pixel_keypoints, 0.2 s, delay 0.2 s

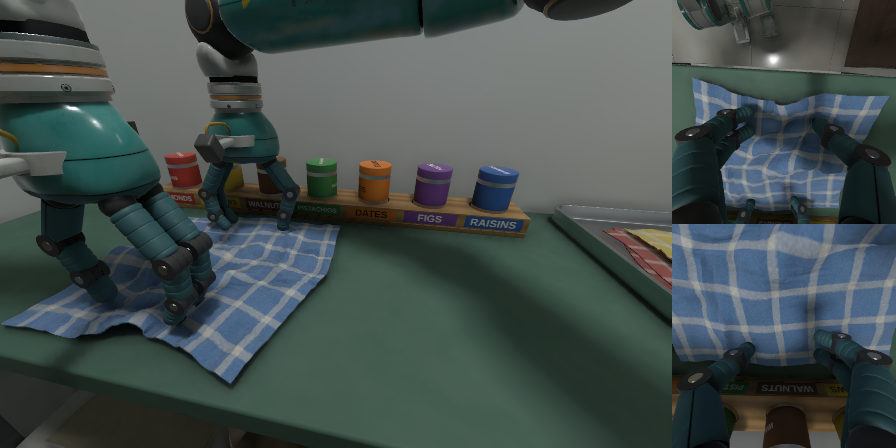R -118 -6 381, -1 89 46, -99 -5 9, 65, tips 0 -41 146, 12 40 147, -12 41 146. L -165 58 221, 2 90 44, -98 -7 19, 64, tips 0 41 146, 12 -40 146, -12 -40 146. Base. Head -3 27. Camera 184, 0 -89 -45

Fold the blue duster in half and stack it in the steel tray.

R407368505446498504393493502t500501500i500499499m500500501 L249397526269598520355617518t500500500i500500500m500500500 B500500500
